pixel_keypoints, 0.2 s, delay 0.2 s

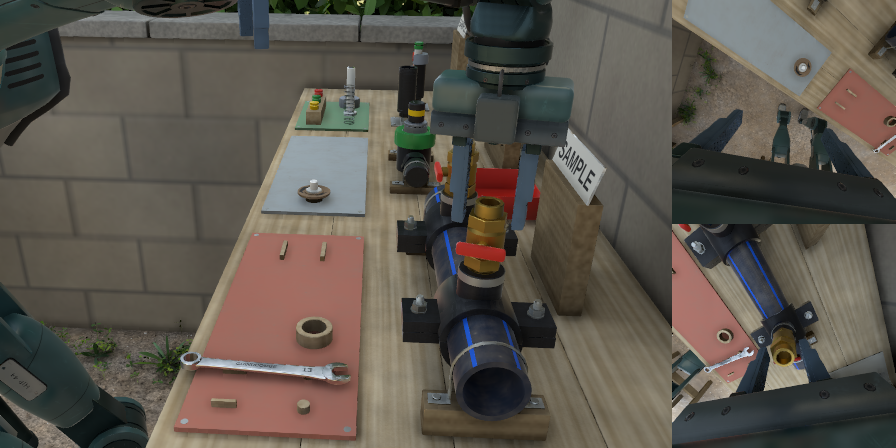R 140 -12 586, -1 91 42, 95 14 -29, 42. L -123 -285 959, -1 91 42, 30 41 -86, 110. Base. Camera 413, 1 -91 -42

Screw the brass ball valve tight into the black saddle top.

R665284498625491458675468540 B500500500
